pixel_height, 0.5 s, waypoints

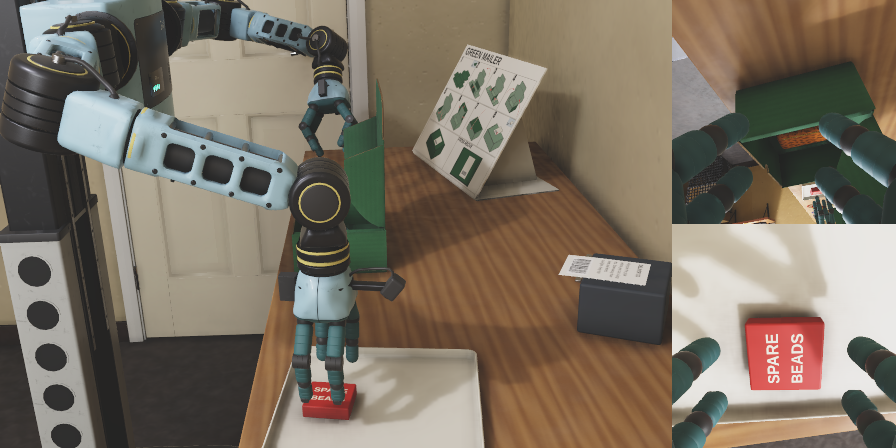R -30 481 814, 0 100 0, -20 0 -98, 73, tips 19 -45 131, 19 45 131, -19 45 131, -19 -44 131. L -30 393 1538, 0 82 -58, 96 -15 -22, 40, tips 19 28 131, 19 -28 131, -19 -28 131, -19 28 131. Base. Camera 534, -2 34 94, 100 5 0

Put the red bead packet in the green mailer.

R330394019499499500501t500500500i500500500m500500500r500499500 L329144141500500500501t500500500i500500500m500500500r500500500 B500500500
